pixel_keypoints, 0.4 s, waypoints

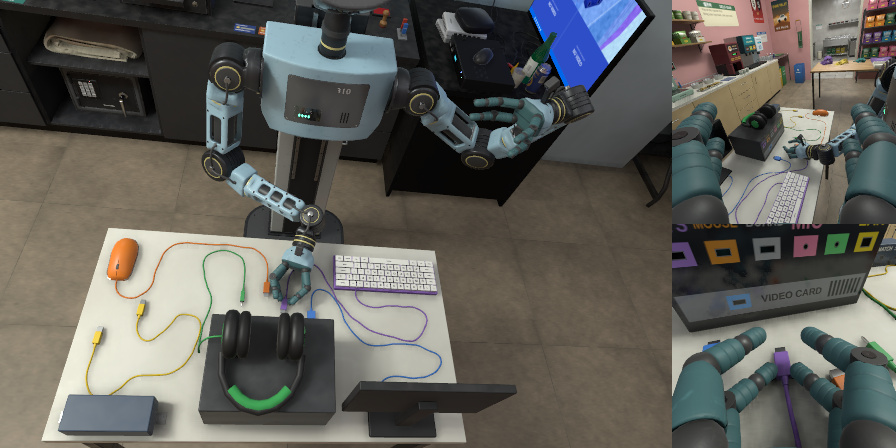R -129 188 1138, -30 91 -29, -95 -31 1, 29, tips 19 -23 131, 19 22 131, -19 13 130, -19 -14 130. L 339 -204 942, -91 30 -30, -42 -71 57, 112, tips 19 66 131, 19 -66 131, -19 -66 131, -19 66 131. Base. Camera 1084, 17 -55 -82

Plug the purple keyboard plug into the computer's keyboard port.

R463543500459613500439604500t500501500i500499500m500477488r500523488 L701336500639329500678383500 B500500500
